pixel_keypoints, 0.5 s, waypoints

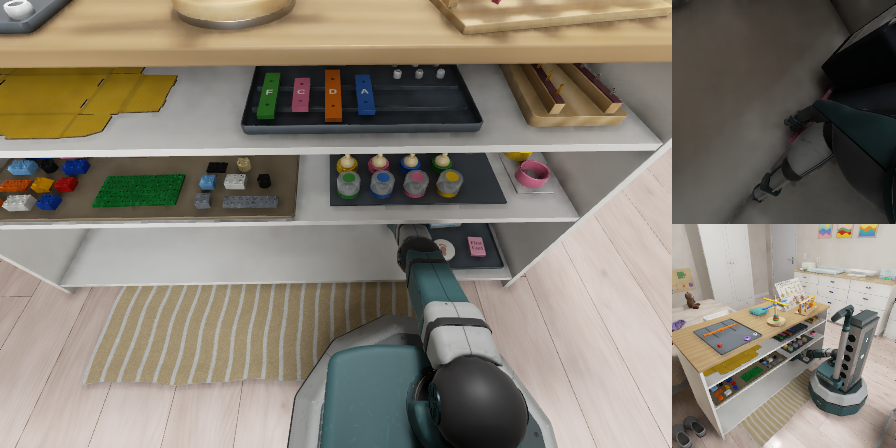R 176 -217 1175, -57 -62 54, 82 -46 34, 96, tips 15 -12 123, 21 106 124, 4 107 125. Base. Head 5 55. Camera 953, 0 -57 -82

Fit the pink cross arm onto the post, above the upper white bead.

R565441500532425500555407500t500500500i500500499m499500500 B491500500
